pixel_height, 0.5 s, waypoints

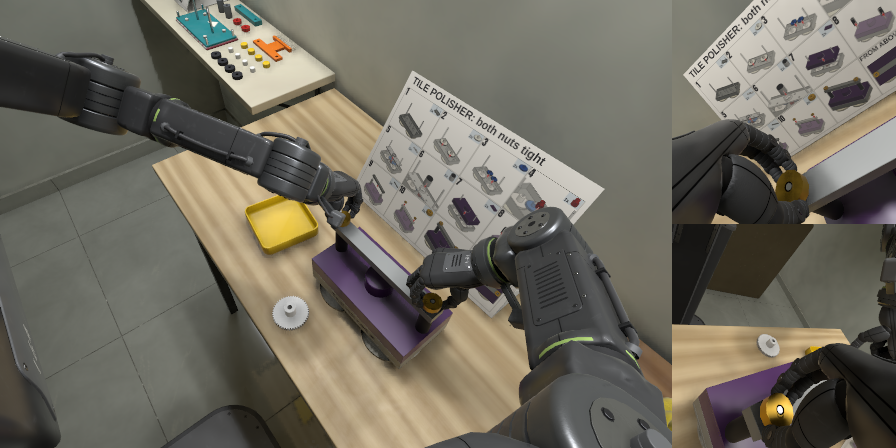R 149 555 288, 0 100 0, -94 0 33, 22, tips 11 22 104, 21 57 105, 5 57 105, -9 35 47, -18 35 43. L 13 554 452, 0 100 0, -66 0 -75, 23, tips 13 -21 104, 20 -57 105, 5 -57 105, -9 -36 47, -18 -35 43. Base. Camera 724, 0 79 62, 100 0 0

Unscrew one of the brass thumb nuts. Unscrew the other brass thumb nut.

R432301170503515496502t500499500i500501500m500501500r500501499l500500500 L341216171497515504502t500501500i500499500m500499500r500500500l501501501 B500500500
